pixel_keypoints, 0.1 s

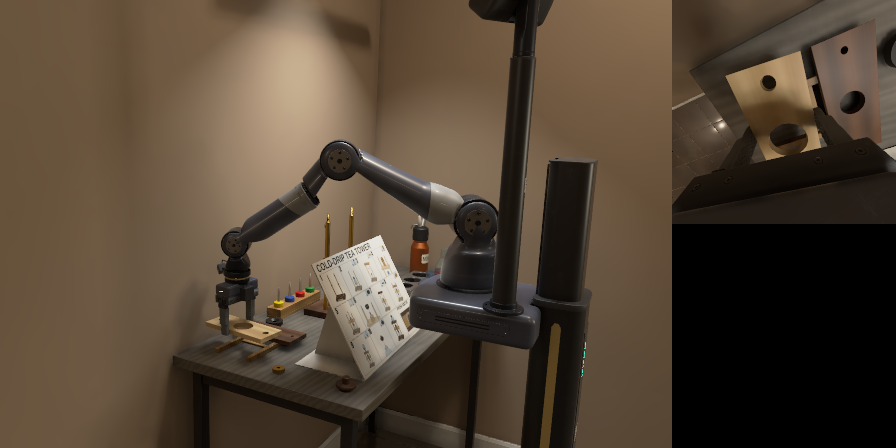R -258 266 1535, -2 98 18, 57 -14 81, 80. Base. Camera 614, 3 -98 -18

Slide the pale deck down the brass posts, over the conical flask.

R404549500391621506419610494 B500500500
